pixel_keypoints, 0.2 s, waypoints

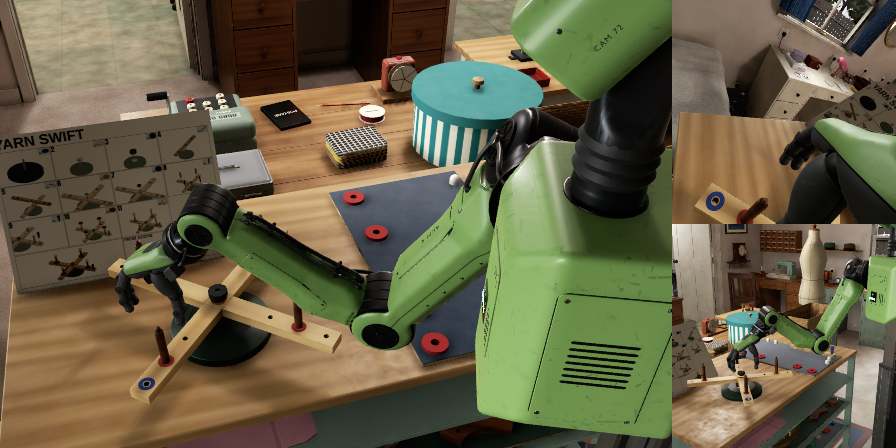R -275 131 1086, -1 82 58, -91 -24 33, 74, tips 15 3 124, 23 90 125, 6 94 125, -10 40 66. Base. Camera 947, 1 -80 -60

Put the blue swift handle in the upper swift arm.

R308526495339630499300610492t500513500i500487500m500488500r500500500 B500500501
